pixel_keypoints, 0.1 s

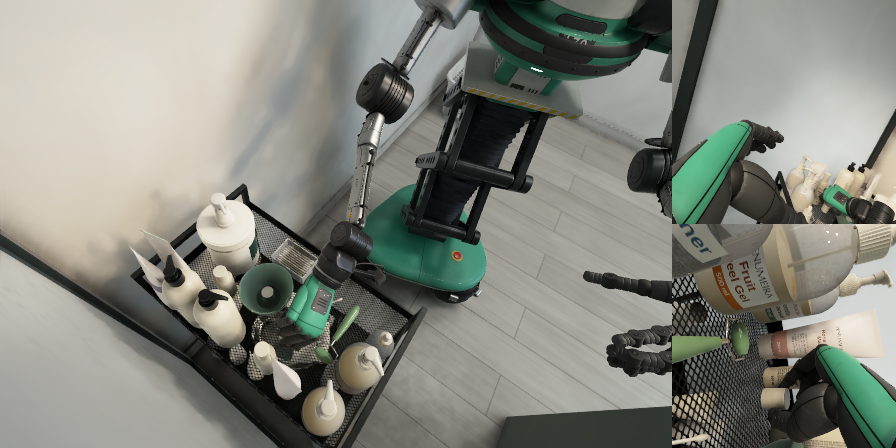R -97 207 615, -69 48 54, -2 74 -67, 10, tips 15 29 124, 15 65 125, 6 44 68, -10 41 61, -21 40 55. L 349 107 412, -93 -5 37, 33 -53 78, 96, tips 15 12 123, 21 -106 124, 4 -106 125, -13 -107 122, -28 -104 102. Camera 1382, 10 -54 -84

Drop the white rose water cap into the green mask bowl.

R493614450450641450449656460t501506498i501494499m500500499r500501498l500500499 L879645500
